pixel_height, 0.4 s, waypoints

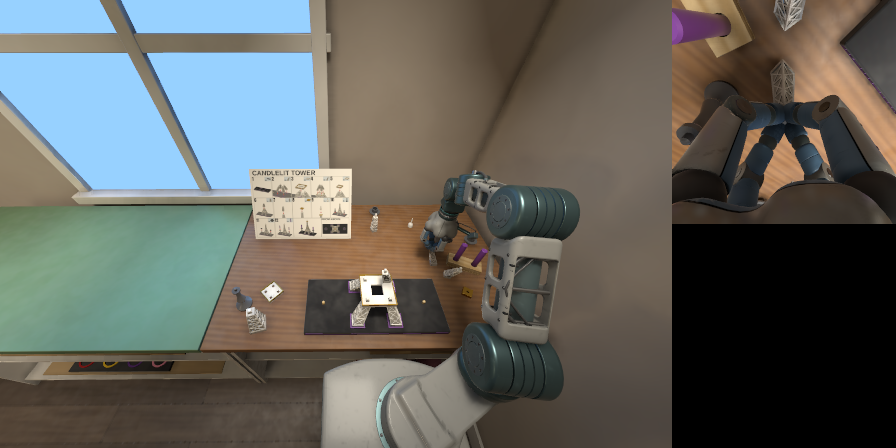R 366 661 541, 0 100 0, -100 0 3, 0, tips 0 -9 156, 10 0 157, 0 10 158, -9 0 157. Base. Head 0 45. Camera 754, 0 71 71, 100 0 0

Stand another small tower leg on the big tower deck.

R433242111t500533473i453500453m500452450r547500452 B500500500
